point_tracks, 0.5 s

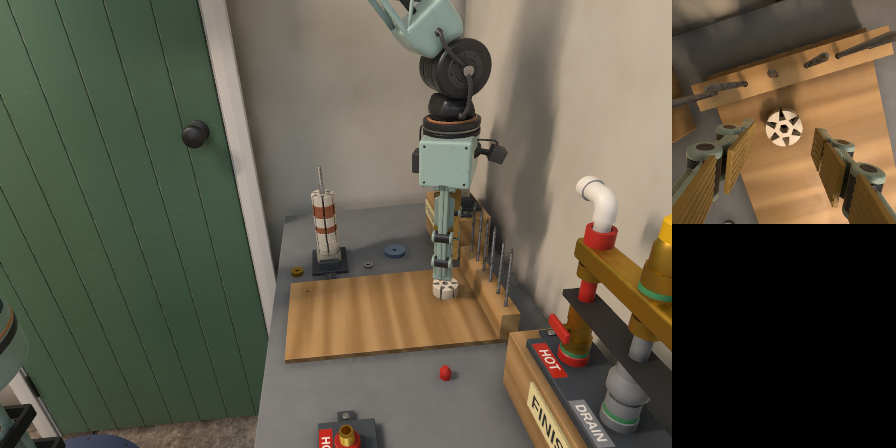R 206 62 802, 8 88 46, -37 46 -81, 64. Base. Camera 534, -9 -88 -46
0: (447.6, 197.6, 0.747)
1: (448.9, 245.0, 0.836)
2: (441.4, 268.4, 0.768)
base: (0.000, 0.000, 0.000)

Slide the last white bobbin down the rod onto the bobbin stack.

0: (446.9, 219.8, 0.767)
1: (448.3, 263.7, 0.856)
2: (441.0, 288.2, 0.788)
